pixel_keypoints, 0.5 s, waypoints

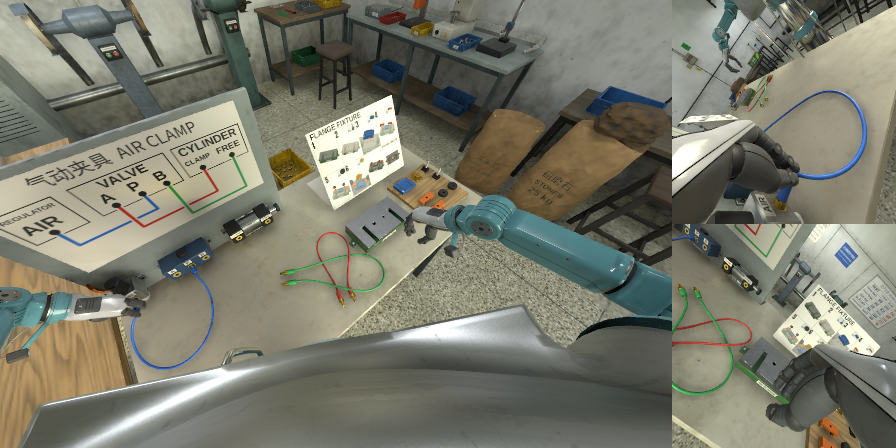R 231 34 646, 0 56 83, -58 -67 46, 20, tips 15 29 124, 24 64 126, 6 64 125. L -554 241 618, -4 42 91, -97 21 -14, 0, tips 16 -40 125, 25 -49 125, 7 -54 127. Base. Camera 715, 0 -56 -83

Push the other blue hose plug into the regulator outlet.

R593478500t500500500i500501500m500500500 L258625489291633489307627494t499511500i498485500m500489498
